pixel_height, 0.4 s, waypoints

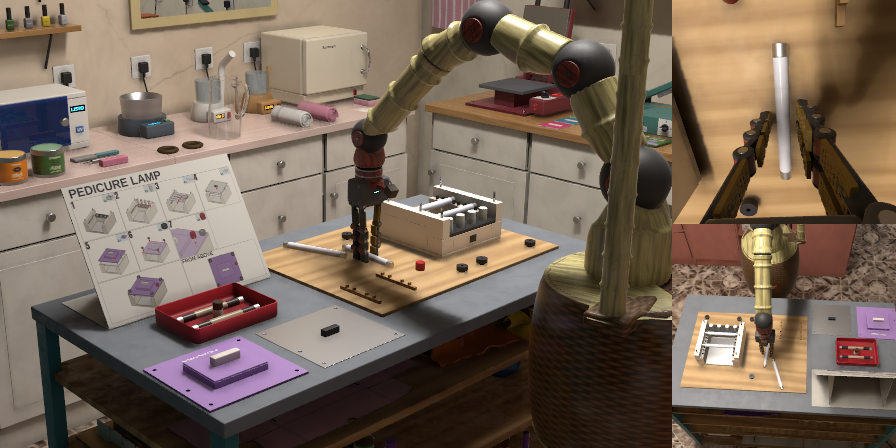R 75 814 2254, -1 100 0, -76 0 -65, 29. Base. Camera 844, 0 31 95, 100 0 0

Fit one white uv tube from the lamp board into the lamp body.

R366250030500500500471
